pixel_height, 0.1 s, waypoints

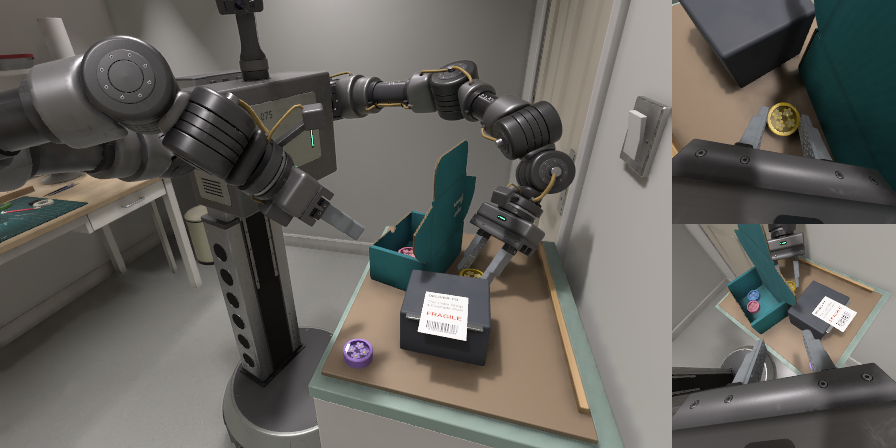R -8 223 444, 62 71 33, 47 0 -88, 51. L 222 391 533, -57 79 -24, -39 0 92, 43. Base. Camera 431, -3 45 89, 100 8 0

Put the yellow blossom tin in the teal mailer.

R342220208500500500500 L493243087502480494495 B501500500
